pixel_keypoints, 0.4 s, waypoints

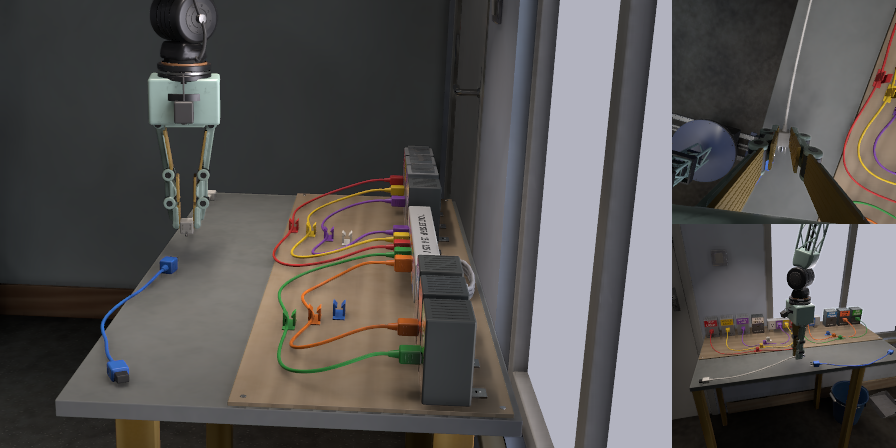R -261 -19 1723, -3 96 27, 99 -1 11, 21. Base. Camera 1330, 3 -96 -27

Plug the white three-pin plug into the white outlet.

R406345496401448494411446497 B500500500
